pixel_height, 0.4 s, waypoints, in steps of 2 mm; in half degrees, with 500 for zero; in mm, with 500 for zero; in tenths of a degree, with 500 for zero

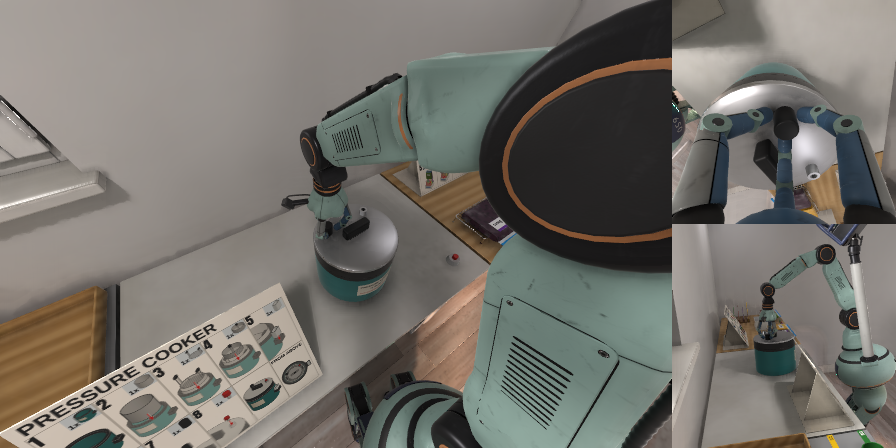R -21 464 380, -2 100 6, 32 -5 95, 31, tips 0 -23 145, 21 14 146, -19 12 145. Base. Camera 1511, 0 76 65, 100 0 0

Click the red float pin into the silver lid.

R327225528500500500510t500495501i504501500m495502501 B500500500
